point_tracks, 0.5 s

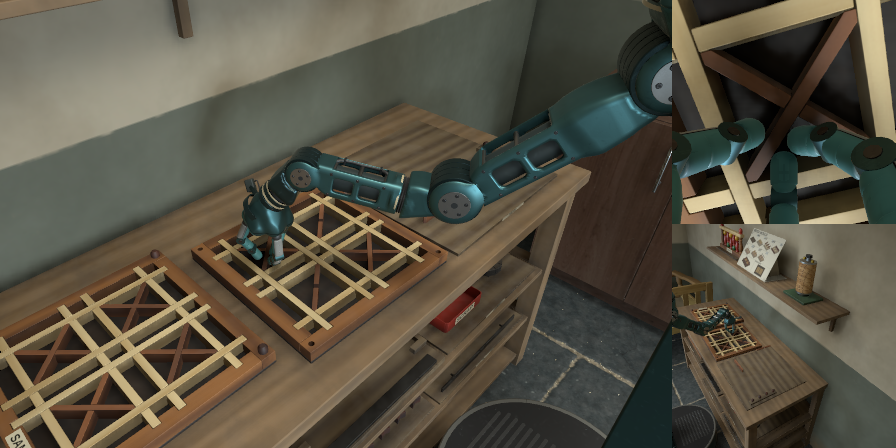R -139 64 1092, -6 72 69, 100 6 2, 15, tips 0 -23 151, 10 6 151, -10 6 151. Base. Camera 745, 0 -80 -60
0: (266.9, 211.3, 1.009)
1: (260.2, 253.0, 1.092)
2: (276.9, 254.0, 1.093)
3: (0.000, -0.023, 0.151)
4: (0.010, 0.006, 0.151)
5: (-0.010, 0.006, 0.151)
base: (0.000, 0.000, 0.000)

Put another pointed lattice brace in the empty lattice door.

0: (266.7, 205.8, 1.002)
1: (259.9, 248.2, 1.085)
2: (276.9, 249.2, 1.086)
3: (0.000, -0.024, 0.152)
4: (0.011, 0.006, 0.152)
5: (-0.011, 0.006, 0.152)
